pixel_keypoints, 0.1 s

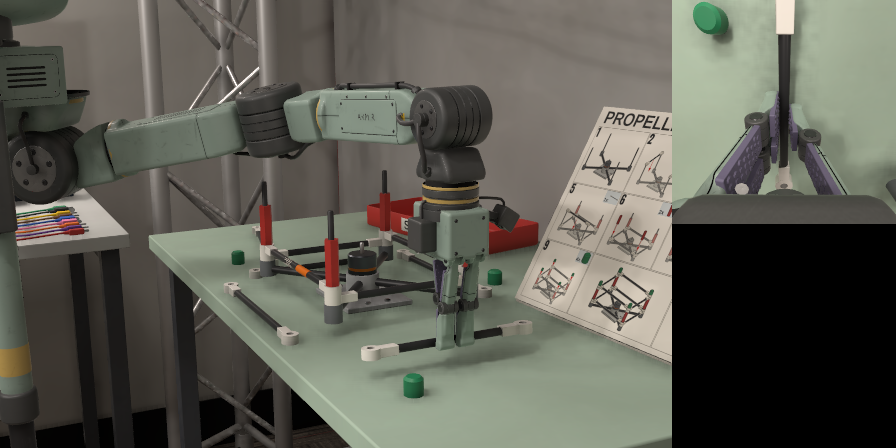R 132 123 1081, 2 98 21, -39 -18 90, 9. Base. Camera 389, -3 -98 -21

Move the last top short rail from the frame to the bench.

R613529503617683506608676499 B500500500
